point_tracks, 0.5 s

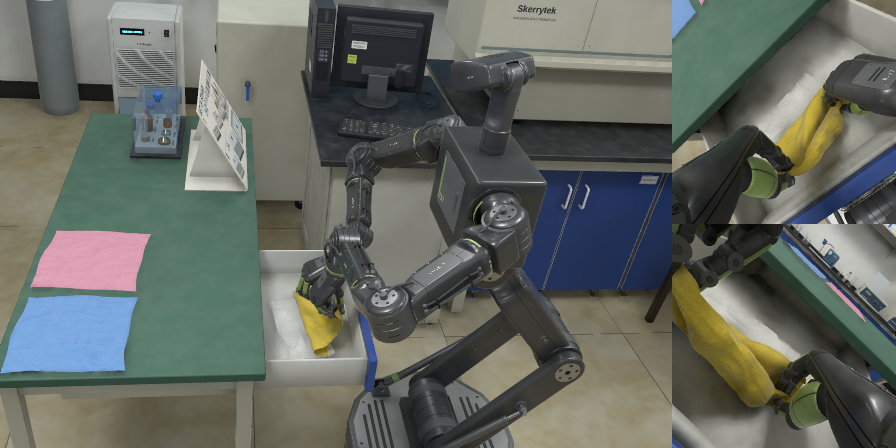R -62 208 1911, -14 84 52, -94 4 -33, 9, tips 15 35 124, 23 59 125, 6 59 125, -10 40 64, -21 39 58. L 2 219 1745, 40 74 54, 91 -36 -18, 0, tips 14 -37 125, 23 -50 126, 6 -50 127, -10 -43 56, -22 -42 51. Base. Camera 1918, 9 -83 -55
0: (318.2, 262.9, 1.848)
1: (317.4, 297.6, 1.916)
2: (307.6, 298.4, 1.907)
3: (0.015, 0.035, 0.124)
4: (0.023, 0.059, 0.125)
5: (0.006, 0.059, 0.125)
6: (-0.010, 0.040, 0.064)
7: (-0.021, 0.039, 0.058)
10: (316.3, 276.4, 1.680)
11: (339.6, 308.4, 1.743)
12: (332.3, 311.1, 1.746)
13: (0.014, -0.037, 0.125)
14: (0.023, -0.050, 0.126)
15: (0.006, -0.050, 0.127)
16: (-0.010, -0.043, 0.056)
17: (-0.022, -0.042, 0.051)
base: (0.000, 0.000, 0.000)

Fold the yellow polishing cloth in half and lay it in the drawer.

0: (318.1, 263.1, 1.849)
1: (317.4, 297.7, 1.916)
2: (307.5, 298.5, 1.907)
10: (317.7, 284.5, 1.685)
11: (339.2, 317.2, 1.747)
12: (331.8, 319.6, 1.751)
13: (0.018, -0.063, 0.115)
14: (0.020, -0.038, 0.121)
15: (0.005, -0.036, 0.119)
17: (-0.021, -0.041, 0.051)
